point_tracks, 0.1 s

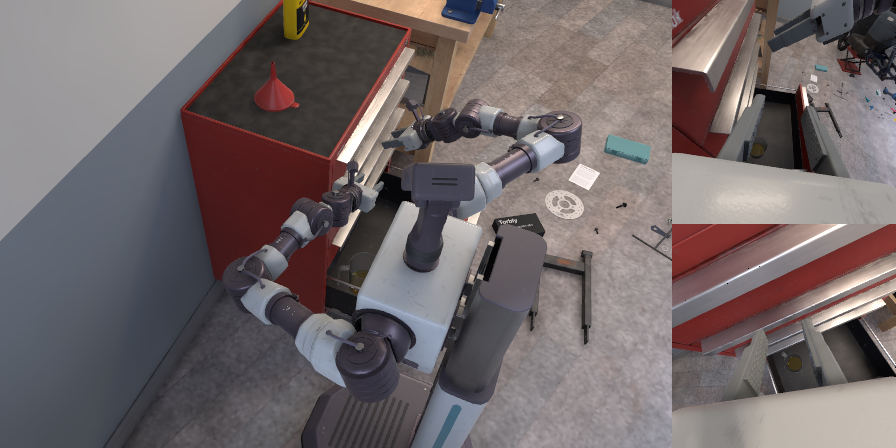R 156 -247 1769, -64 6 76, 57 -63 53, 44. L 98 -118 1649, 44 -36 82, 86 41 -29, 48. Camera 2093, 4 -63 -78
0: (418.3, 131.8, 1.677)
1: (382.0, 145.2, 1.752)
2: (393.5, 133.1, 1.786)
10: (352.4, 194.2, 1.551)
11: (381.7, 185.1, 1.640)
12: (359.9, 175.4, 1.659)

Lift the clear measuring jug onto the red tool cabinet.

0: (417.1, 137.3, 1.694)
1: (381.3, 150.4, 1.769)
2: (392.6, 138.3, 1.803)
10: (351.8, 199.4, 1.567)
11: (380.9, 190.1, 1.656)
12: (359.3, 180.4, 1.676)
